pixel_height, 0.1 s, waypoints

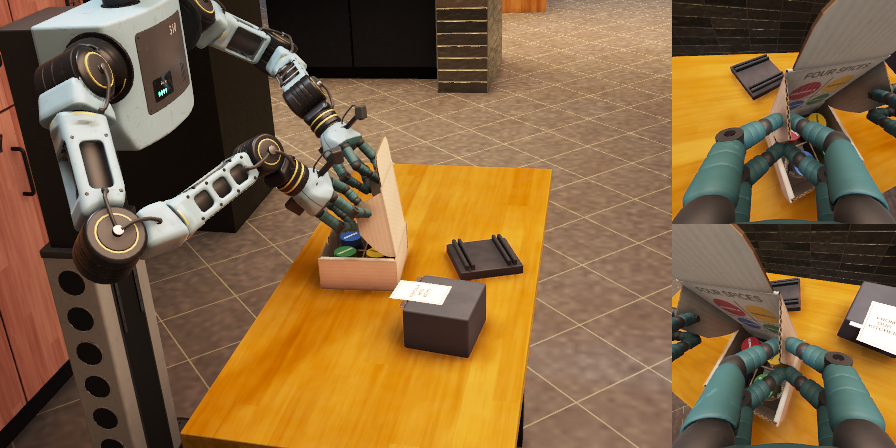R -12 638 1337, 71 67 24, 16 18 -97, 0, tips 18 -6 131, 19 7 131, -19 6 130, -19 -4 130. L 19 638 1488, 55 67 -50, -54 -18 -83, 0, tips 19 7 130, 19 -7 131, -19 -6 130, -19 5 130. Base. Camera 791, -3 44 90, 100 8 0

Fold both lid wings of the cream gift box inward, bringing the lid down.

R352217145499515495500t500516491i500477486m500479487r500520488 L365186146499485495500t500486493i500523487m500521488r500480488 B500500500
